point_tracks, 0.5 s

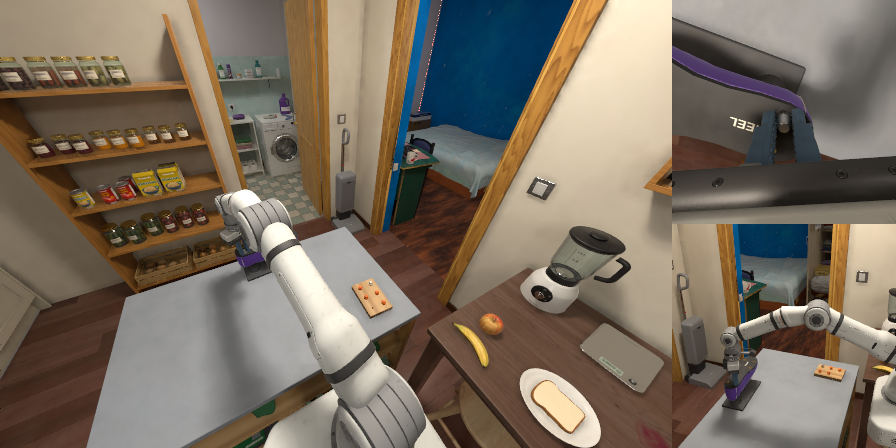R -373 108 912, 0 80 60, -58 49 -65, 15. Base. Camera 791, 0 -79 -61
0: (235.3, 226.2, 0.839)
1: (246.8, 247.1, 0.923)
2: (239.6, 251.9, 0.900)
base: (0.000, 0.000, 0.000)

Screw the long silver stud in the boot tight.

0: (235.2, 226.0, 0.838)
1: (248.0, 246.2, 0.924)
2: (238.5, 252.4, 0.896)
